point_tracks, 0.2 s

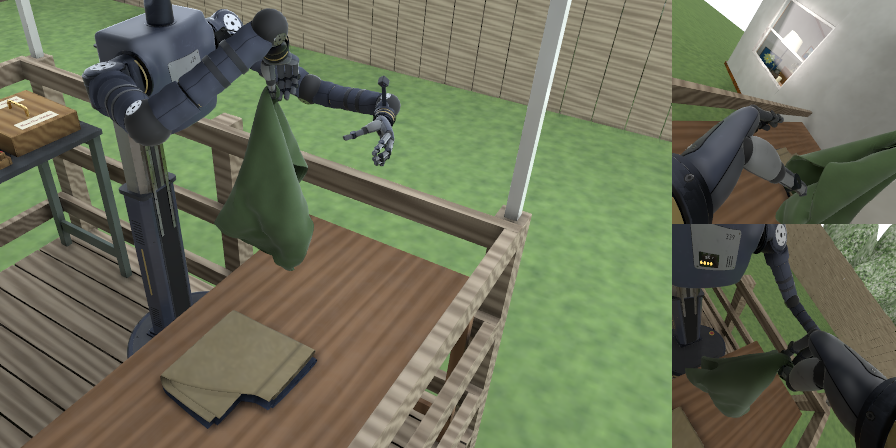R -141 -296 1433, -1 80 59, 7 -59 80, 0, tips 20 53 119, 22 64 127, 4 47 122, -12 49 122, -27 51 109. L 69 -211 1668, -77 50 -40, -63 -47 62, 96, tips 15 12 123, 21 -106 124, 4 -106 125, -13 -107 122, -28 -104 102. Base. Camera 1224, 2 -81 -59
0: (271.3, 44.2, 1.362)
1: (273.2, 96.7, 1.425)
2: (274.4, 93.0, 1.441)
3: (0.020, 0.053, 0.119)
4: (0.022, 0.064, 0.127)
5: (0.004, 0.047, 0.122)
6: (-0.012, 0.049, 0.122)
7: (-0.027, 0.051, 0.109)
10: (392.9, 125.1, 1.716)
11: (346.6, 136.4, 1.704)
12: (374.9, 153.2, 1.632)
13: (0.015, 0.012, 0.123)
14: (0.021, -0.106, 0.124)
15: (0.004, -0.106, 0.125)
16: (-0.013, -0.107, 0.122)
17: (-0.028, -0.104, 0.102)
base: (0.000, 0.000, 0.000)

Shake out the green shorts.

0: (272.4, 47.9, 1.374)
1: (274.0, 99.8, 1.437)
2: (275.3, 96.2, 1.453)
3: (0.021, 0.079, 0.102)
4: (0.019, 0.032, 0.114)
5: (0.005, 0.043, 0.120)
6: (-0.012, 0.050, 0.122)
7: (-0.027, 0.052, 0.109)
10: (393.1, 124.3, 1.720)
11: (346.9, 135.6, 1.707)
12: (375.3, 152.2, 1.636)
